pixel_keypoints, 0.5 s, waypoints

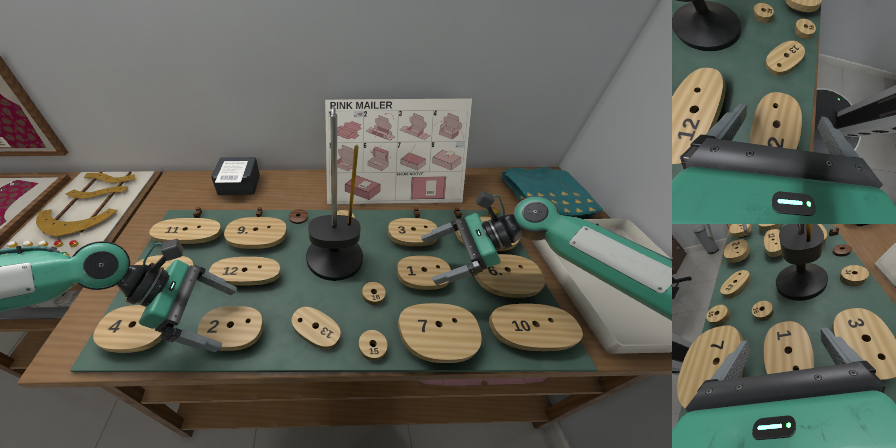R 215 74 658, -82 40 41, 1 -70 71, 105. L -215 172 557, 71 51 48, 3 66 -75, 107. Base. Head 0 44. Camera 1397, 0 -72 -70

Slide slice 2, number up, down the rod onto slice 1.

R641538553596602551584537545 L322596500 B500500500 E501500
